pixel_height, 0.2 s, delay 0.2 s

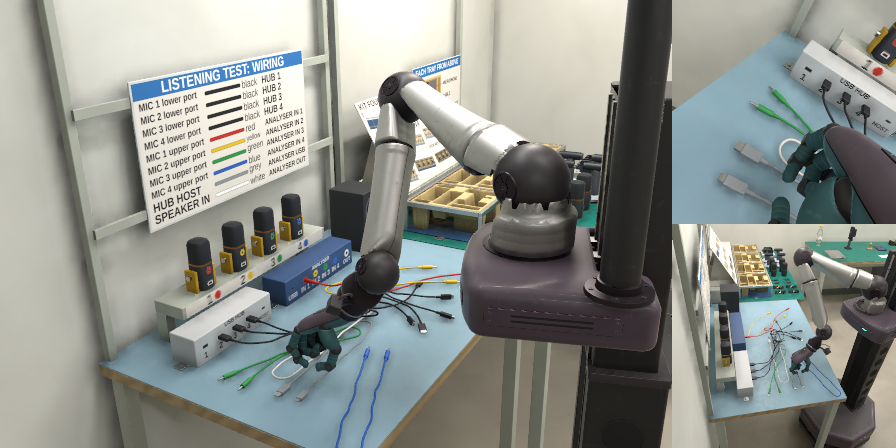R -73 697 1081, -9 98 -15, -87 0 49, 6, tips 18 32 107, 18 63 108, 7 44 75, -10 40 66, -22 39 59. Base. Camera 729, -2 35 94, 100 4 0

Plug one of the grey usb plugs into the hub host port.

R308390000500500500501t500500500i500499500m500500500r500500499l500500500 B500500500
